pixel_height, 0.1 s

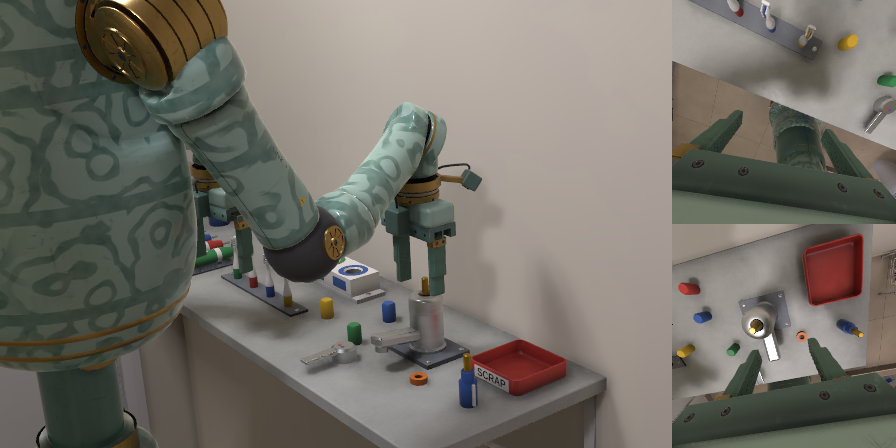R 82 534 1372, 0 100 0, 55 0 -83, 65. L -219 541 1545, -1 100 0, 68 0 -73, 110. Base. Camera 669, -2 31 95, 100 7 0

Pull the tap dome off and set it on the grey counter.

R423268136500500500503 L221256128 B500500500
